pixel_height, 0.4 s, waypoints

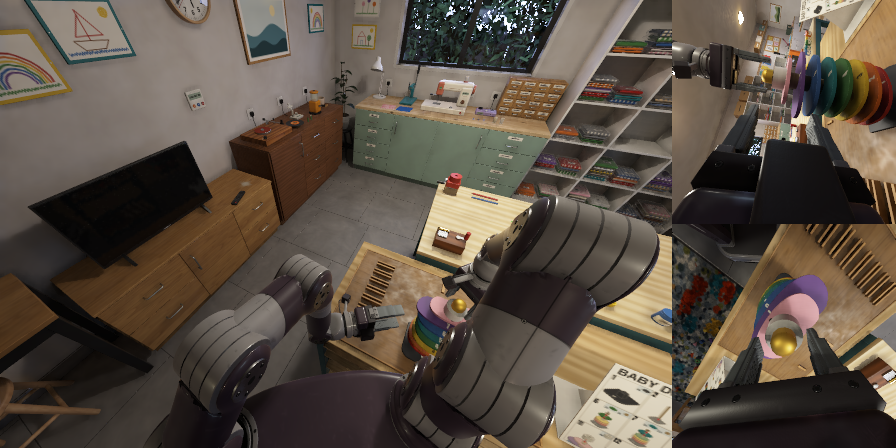R 346 592 298, -2 100 -1, -37 0 93, 62. L 174 646 284, 99 1 15, -1 100 -1, 70. Base. Camera 946, 0 69 72, 100 0 0

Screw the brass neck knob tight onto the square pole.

R484304395500500500500 L395316300500500500500 B500500500
